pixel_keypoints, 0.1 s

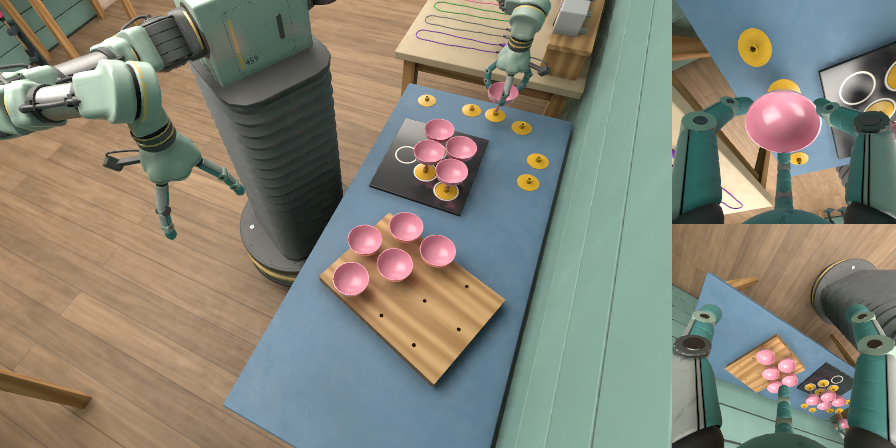R -261 -51 728, 8 54 84, 36 -80 48, 142, tips 0 -82 147, 71 41 147, -71 41 147. L 501 -396 1176, 8 54 84, -29 82 -49, 75, tips 0 44 146, 40 -23 146, -40 -23 146. Base. Camera 952, -8 -54 -84

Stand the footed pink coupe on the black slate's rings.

R331392500335511500381411500 L663262472654330476651303473t500488498i483510496m516510497 B500500500
